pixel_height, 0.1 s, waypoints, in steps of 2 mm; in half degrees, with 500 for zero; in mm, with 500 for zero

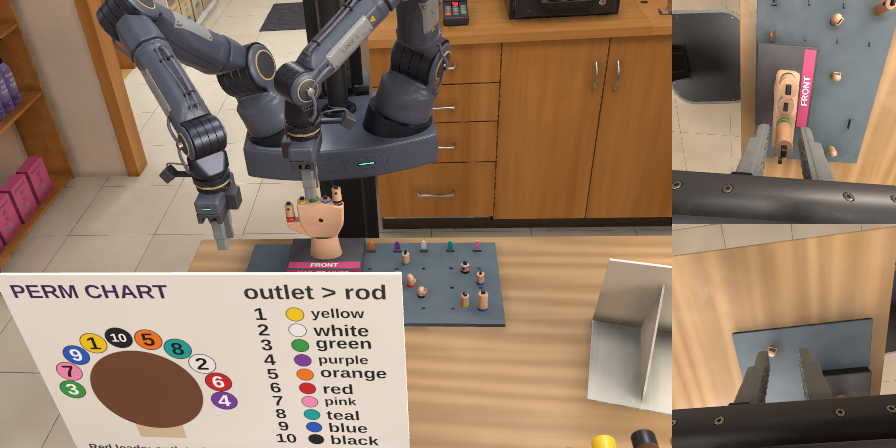R -291 794 1096, 0 100 -1, 13 1 99, 29. L -117 740 1171, 0 100 1, -11 1 -99, 29. Camera 1737, -5 58 81, 100 9 0

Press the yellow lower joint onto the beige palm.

R224237472 L309174513500500500500
